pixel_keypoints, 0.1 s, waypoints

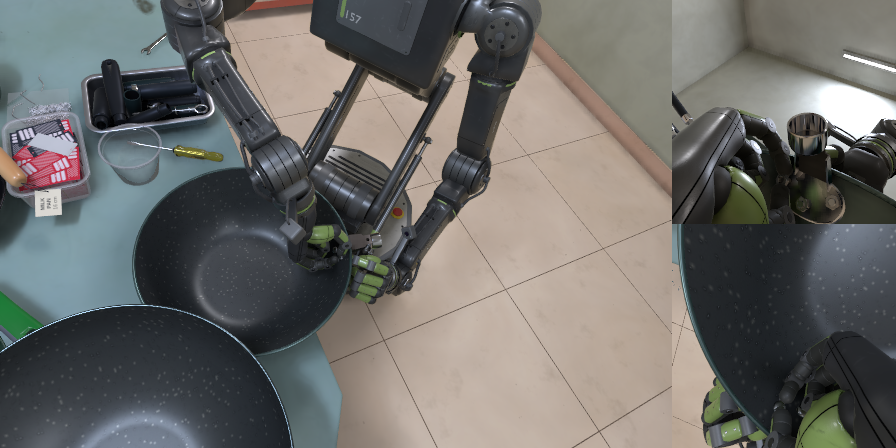R 10 58 767, 77 35 53, -62 60 51, 1, tips 17 34 106, 19 55 108, 6 44 67, -10 41 60, -21 41 54. L 10 60 764, -82 -34 -46, -39 -25 88, 0, tips 12 -37 106, 23 -56 108, 7 -45 74, -9 -41 66, -21 -39 60. Camera 750, 16 -53 -83

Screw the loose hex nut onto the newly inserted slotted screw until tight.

R447514502507545503502552500t500502499i500498499m500500500r500500500l501499501 L557578499501546502508553496t498503500i503496500m500500500r500500499l500500500
